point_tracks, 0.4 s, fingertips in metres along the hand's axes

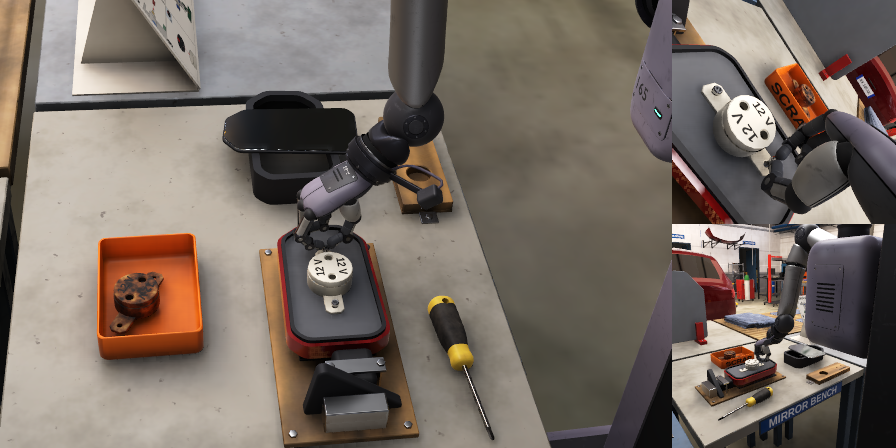R -17 28 1323, -11 75 65, -95 13 -30, 0, tips 16 28 91, 16 44 92, 5 37 56, -8 35 49. Base. Camera 969, 6 -74 -67
0: (331.1, 169.2, 1.245)
1: (328.8, 245.2, 1.326)
2: (313.2, 247.4, 1.320)
3 thumb: (0.016, 0.028, 0.091)
4 index: (0.016, 0.044, 0.092)
5 middle: (0.005, 0.037, 0.056)
6 ring: (-0.008, 0.035, 0.049)
base: (0.000, 0.000, 0.000)

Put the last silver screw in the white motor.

0: (330.6, 172.8, 1.249)
1: (328.2, 248.4, 1.330)
2: (312.7, 250.5, 1.324)
3 thumb: (0.016, 0.032, 0.089)
4 index: (0.017, 0.041, 0.090)
5 middle: (0.005, 0.037, 0.055)
